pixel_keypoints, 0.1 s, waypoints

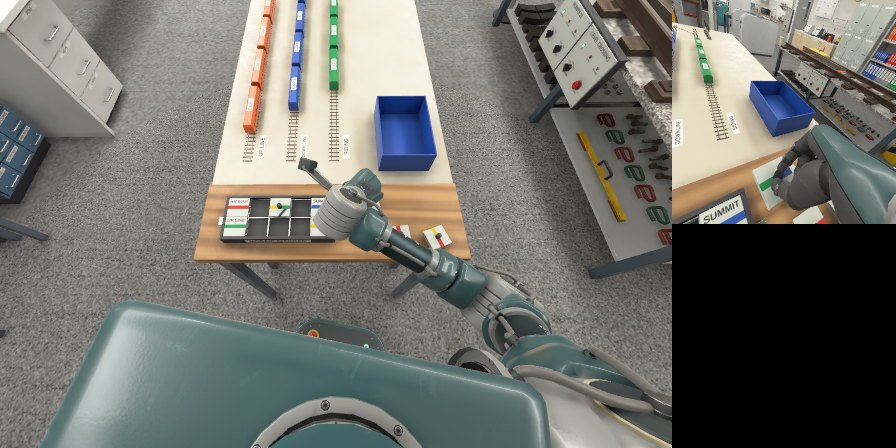R 37 -81 665, -18 9 98, 73 -65 20, 2, tips 15 35 124, 16 59 126, 6 44 71, -10 40 63, -22 39 57. Base. Head 11 66. Camera 675, 0 -41 -91

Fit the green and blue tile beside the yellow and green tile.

R499435498489455500493449497t500503499i501497500m500500500r501500501l501500501 B500500500 E500499
